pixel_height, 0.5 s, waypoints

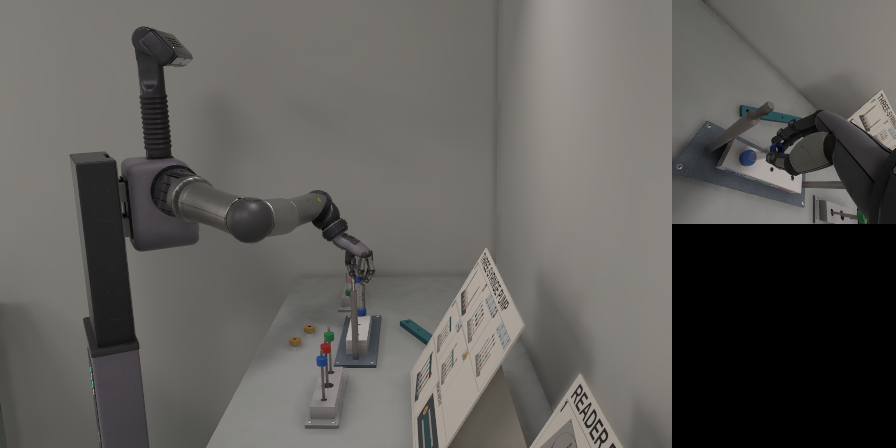R 36 473 1557, -1 100 1, 91 2 -41, 10, tips 13 28 105, 20 50 105, 5 50 105, -9 35 48. Base. Camera 604, -1 21 98, 100 4 0

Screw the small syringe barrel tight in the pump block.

R358278131498549499510t499495500i500506500m500506500r500500501 B500500500
